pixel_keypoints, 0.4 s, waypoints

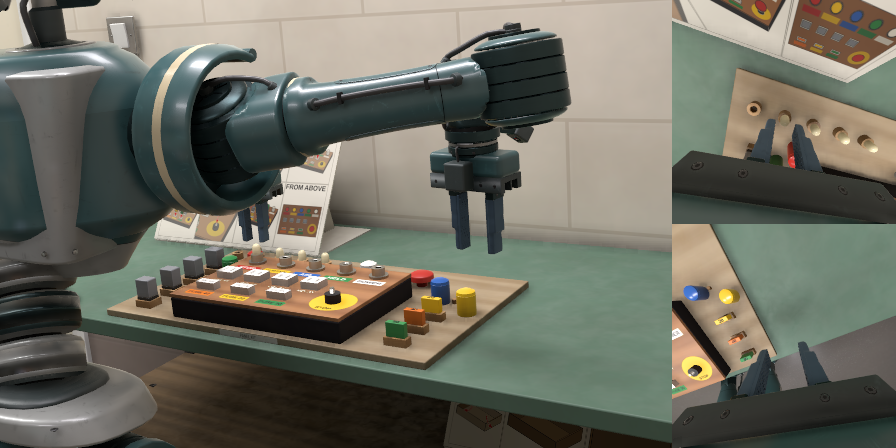R 188 23 1284, 9 96 25, 73 10 -68, 40. L -148 19 1796, 9 96 26, 88 5 -48, 25. Base. Camera 530, -9 -96 -26

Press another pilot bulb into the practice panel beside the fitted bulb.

R635391500622521500660528500 L413422501430518501410515501 B500500500
